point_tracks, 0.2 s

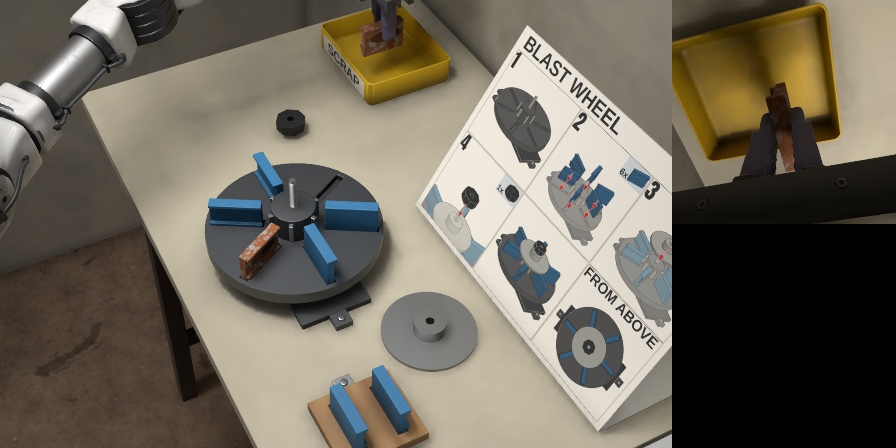R 77 -308 1566, 9 64 76, 45 66 -61, 14. Base. Camera 1036, 0 -68 -73
0: (380.0, -37.9, 1.474)
1: (378.8, 20.7, 1.576)
2: (389.4, 32.6, 1.555)
base: (0.000, 0.000, 0.000)

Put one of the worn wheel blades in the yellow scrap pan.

0: (379.7, -29.5, 1.486)
1: (380.7, 30.7, 1.583)
2: (386.8, 37.5, 1.571)
